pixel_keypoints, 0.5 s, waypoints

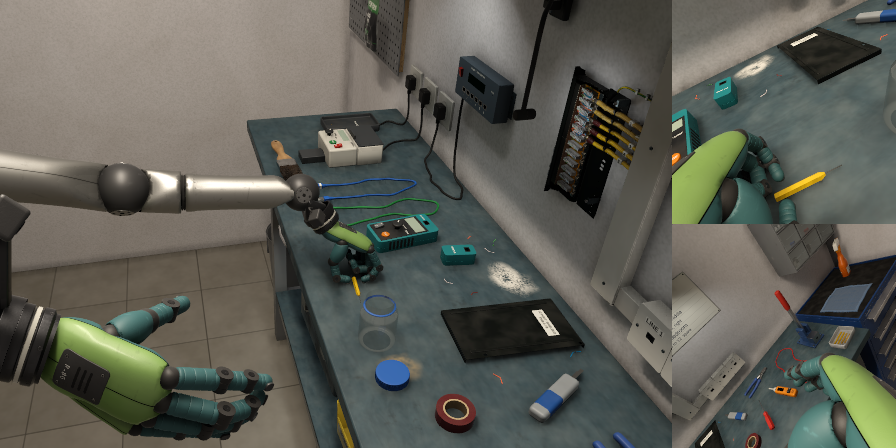R -107 108 540, 58 -3 81, 69 55 -47, 96, tips 15 -12 123, 21 106 124, 4 106 125, -13 107 122, -28 104 102. L 40 124 1243, 2 96 27, -99 6 -14, 10, tips 18 -30 106, 18 -65 108, 6 -44 74, -10 -40 66, -22 -39 59. Camera 784, 3 -83 -55

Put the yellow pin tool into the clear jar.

R259727500 L518505500513589501523587500t500495500i501510500m500500500r500499499l501499499
